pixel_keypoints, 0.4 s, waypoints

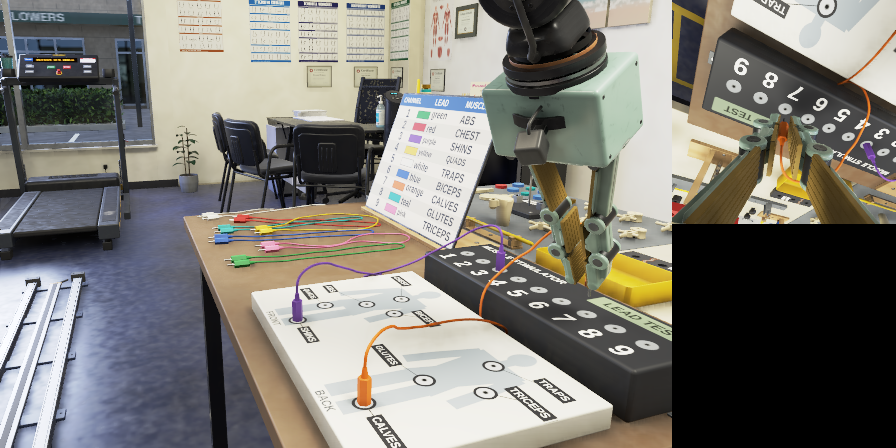R 288 46 649, 34 79 51, -65 -19 74, 12. Base. Camera 1117, 0 -97 -25

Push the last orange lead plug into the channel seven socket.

R730441504754572510737566496 B500500500
